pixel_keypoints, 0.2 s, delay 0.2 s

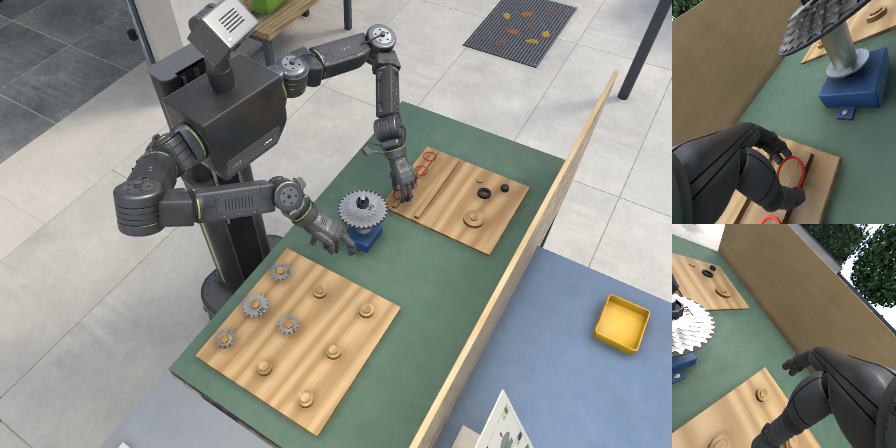R -10 53 1303, 4 63 78, 96 19 -21, 81, tips 13 -9 104, 20 87 105, 5 87 105, -8 34 55, -18 33 50. L 191 -90 1625, 5 64 77, -45 -67 59, 37, tips 13 -14 105, 20 -63 106, 5 -63 105, -8 -35 51, -18 -33 47. Base. Camera 1259, -4 -62 -78

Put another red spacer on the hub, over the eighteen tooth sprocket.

R492484500475525500515538500t500501500i500500500m500499500r500500500l500500500 L564406495559443493566458496t500497500i499501500m500501500r500500502l500500500
